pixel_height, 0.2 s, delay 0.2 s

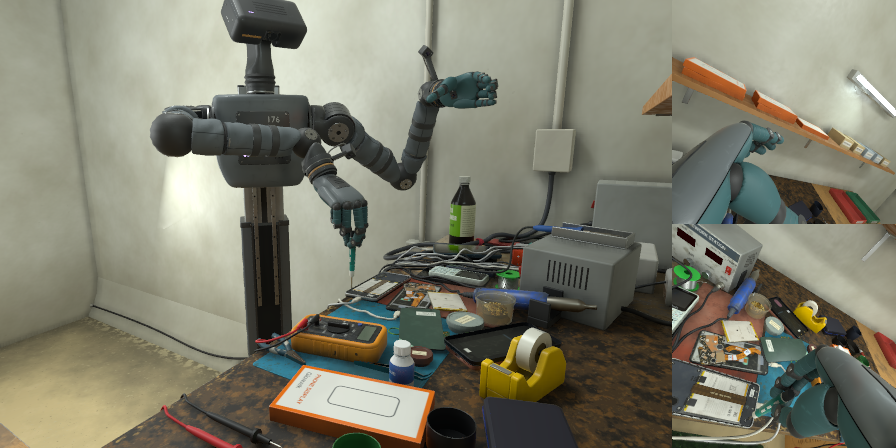R 29 222 844, 6 100 1, 65 -3 -76, 2, tips 14 37 124, 24 55 126, 6 53 125, -10 42 59, -22 41 54. L 250 -69 923, -39 24 -89, -87 23 44, 96, tips 15 12 123, 21 -106 124, 4 -106 125, -13 -107 122, -28 -104 102. Camera 342, 0 22 98, 100 1 0

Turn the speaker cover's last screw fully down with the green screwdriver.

R349239120500561500498t500506499i499496499m501498499r500500500l500500500 L457090411500500500500
